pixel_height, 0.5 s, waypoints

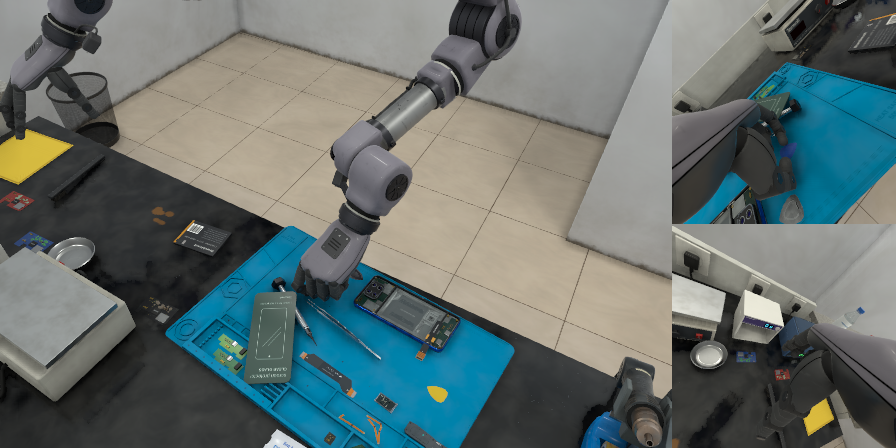R -473 495 757, -1 100 1, -90 -1 -44, 96, tips 15 -12 123, 26 105 124, 5 106 125, -16 106 122, -40 102 103. L -23 694 553, 0 100 0, 75 0 66, 8, tips 15 -29 108, 22 -61 110, 5 -43 71, -11 -40 64, -27 -37 57. Base. Camera 694, 0 70 71, 100 0 0

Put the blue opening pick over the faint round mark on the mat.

R056120198t500500500 L323283012500500500498t500499500i500502499m500500500r500500499l500500500 B500500500
